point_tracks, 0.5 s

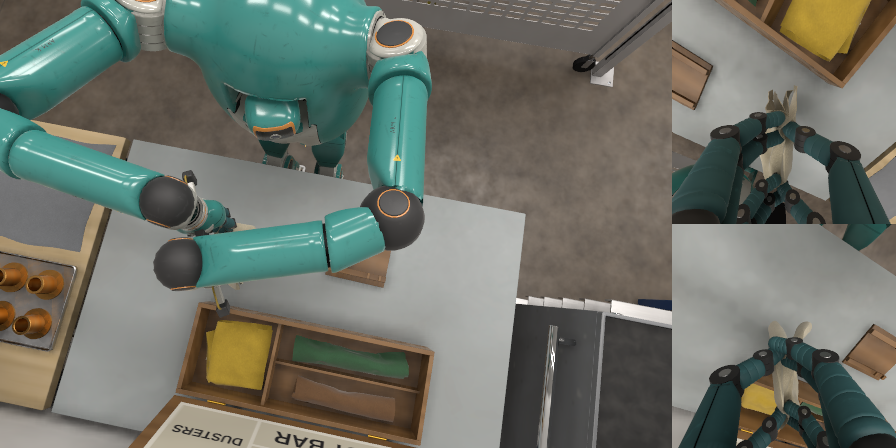R -241 6 765, 0 16 99, 95 -31 5, 0, tips 0 -8 144, 12 -8 142, -12 3 146. L -214 96 748, 0 17 98, -95 31 -6, 0, tips 0 7 142, 12 -7 144, -12 -6 143. Base. Camera 1804, 0 -17 -99
0: (195.9, 215.3, 0.646)
1: (212.6, 227.2, 0.764)
2: (222.1, 224.2, 0.765)
3: (0.000, -0.008, 0.144)
4: (0.012, -0.008, 0.142)
5: (-0.012, 0.003, 0.146)
10: (208.3, 267.7, 0.630)
11: (223.3, 272.6, 0.748)
12: (232.9, 269.4, 0.749)
13: (0.000, 0.007, 0.142)
14: (0.012, -0.007, 0.144)
15: (-0.012, -0.006, 0.143)
base: (0.000, 0.000, 0.000)

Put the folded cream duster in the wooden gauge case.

0: (189.7, 222.9, 0.634)
1: (207.9, 235.1, 0.751)
2: (216.5, 229.7, 0.753)
3: (0.000, 0.014, 0.131)
4: (0.012, -0.018, 0.136)
5: (-0.012, -0.016, 0.135)
10: (218.3, 272.0, 0.619)
11: (232.3, 277.6, 0.736)
12: (241.2, 271.8, 0.738)
13: (0.000, -0.010, 0.132)
14: (0.012, 0.007, 0.138)
15: (-0.012, 0.007, 0.137)
